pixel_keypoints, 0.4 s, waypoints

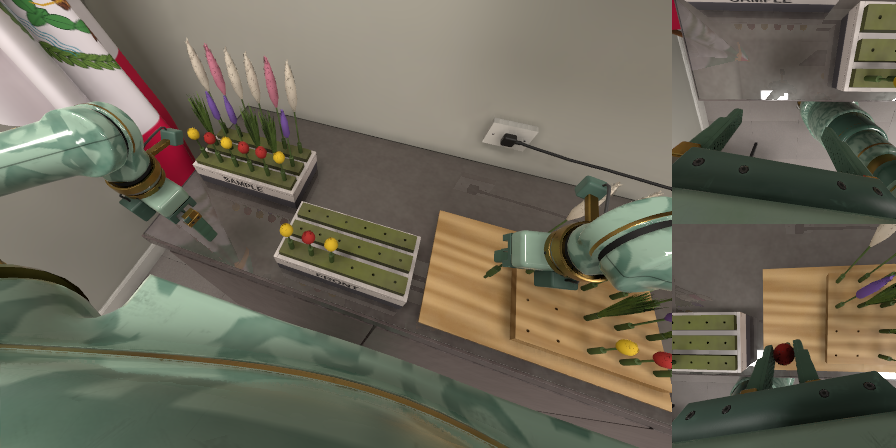R 297 57 451, 5 17 98, 99 11 -7, 26. L -284 -9 511, 3 45 89, 85 46 -27, 110. Base. Camera 640, 0 -50 -86

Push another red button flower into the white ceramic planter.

R646530545592545522613535542 L310436500 B500500500
